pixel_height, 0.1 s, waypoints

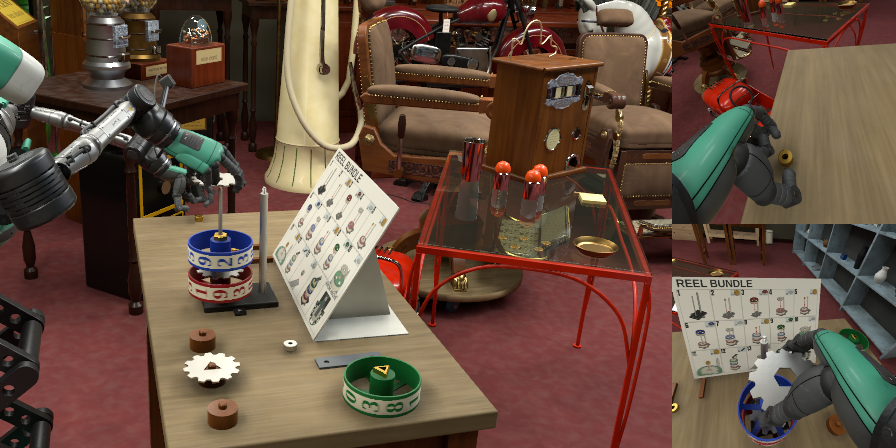R -210 470 1462, 15 87 48, 97 -4 -24, 83, tips 16 -3 125, 23 98 126, 5 91 127, -10 43 56, -22 42 51. L -325 707 1937, 32 88 -34, -74 1 -67, 28, tips 16 -17 106, 16 -76 107, 6 -43 74, -10 -40 66, -21 -39 60. Base. Camera 736, 2 35 94, 100 -5 0

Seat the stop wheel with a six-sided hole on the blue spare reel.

R218180263501502500486t501520502i499483502m500497500r500500500l500500500 L197210029500500500499t500500500i500500499m500500501r500500501l500500500 B500500500
